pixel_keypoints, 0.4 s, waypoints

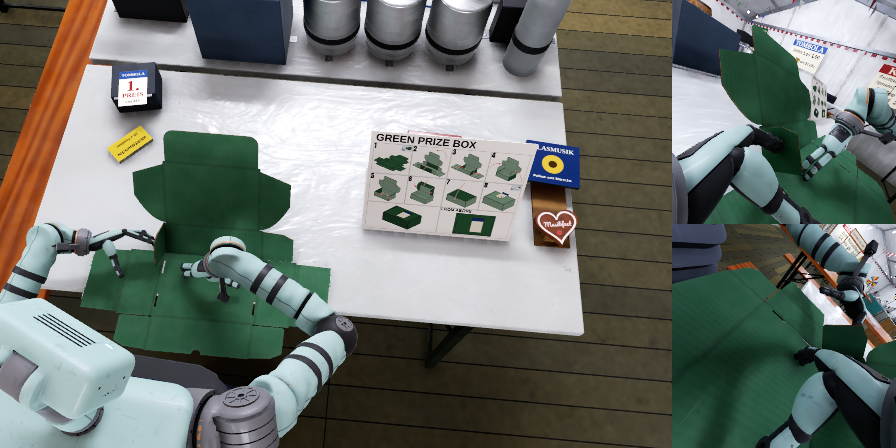R -303 141 1385, 14 43 89, -95 -18 24, 81, tips 13 -31 89, 18 110 90, 3 110 90. L -470 79 1341, 75 66 9, -58 71 -39, 81, tips 13 17 100, 17 -90 104, 4 -89 105. Base. Camera 2111, 2 -40 -91

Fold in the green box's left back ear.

R359558509397591505361581508t500500501i500500500m501493506 L289487508312559531339518522t500480506i501512503m500507500 B500500500
